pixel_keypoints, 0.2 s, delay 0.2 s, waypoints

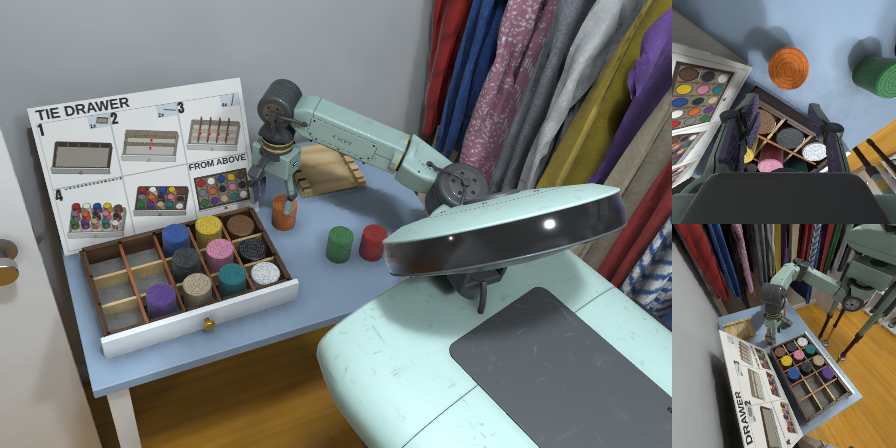R -133 -51 1355, -12 69 71, 87 42 -26, 63. Base. Camera 1056, 12 -69 -72

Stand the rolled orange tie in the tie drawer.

R453389527433442525466464526 B501500500
